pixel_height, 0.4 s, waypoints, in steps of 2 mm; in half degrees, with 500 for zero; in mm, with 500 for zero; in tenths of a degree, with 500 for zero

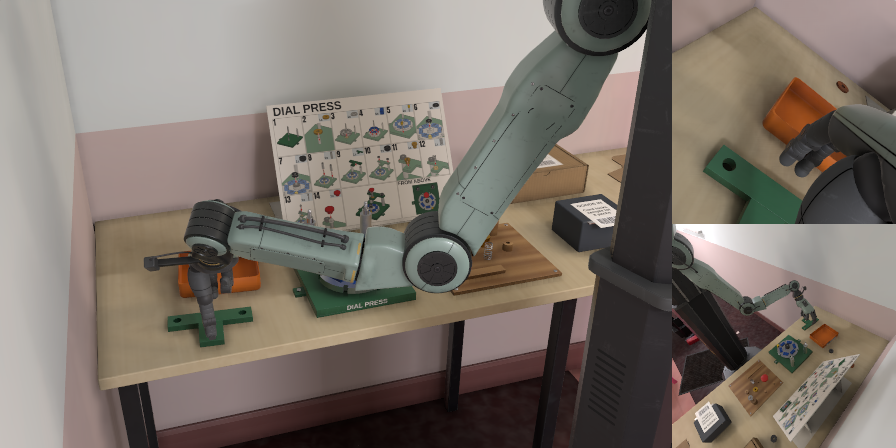R -240 761 1104, 0 100 0, -19 0 98, 103, tips 19 -5 149, 31 117 150, 8 117 150, -13 48 80. Base. Camera 1588, -1 47 88, 100 1 0

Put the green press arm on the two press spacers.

R209321400500500500501t500500500i500499500m500501500r500500500 B500500500
